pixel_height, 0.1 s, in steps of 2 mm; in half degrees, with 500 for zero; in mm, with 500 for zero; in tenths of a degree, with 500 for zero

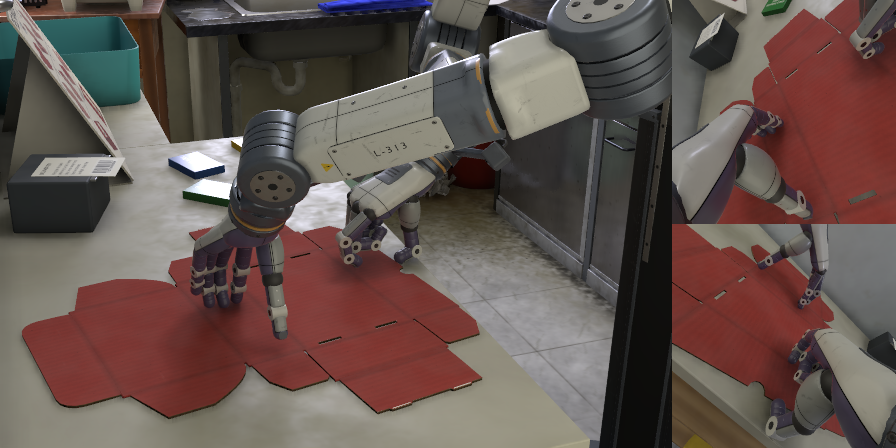R 49 529 1101, -13 99 -8, -86 -16 -48, 32, tips 15 14 107, 16 78 107, 6 44 74, -10 40 66, -22 39 60. L -92 509 949, 4 100 -9, 52 -10 -85, 96, tips 15 12 123, 21 -106 124, 4 -104 125, -13 -107 122, -28 -104 102. Base. Camera 1311, 0 39 92, 100 0 0

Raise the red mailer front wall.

R372264393492500516499t501502500i500500500m500500500r500500499l500500500 L256321395497500496500t500500500m500494501 B500500500
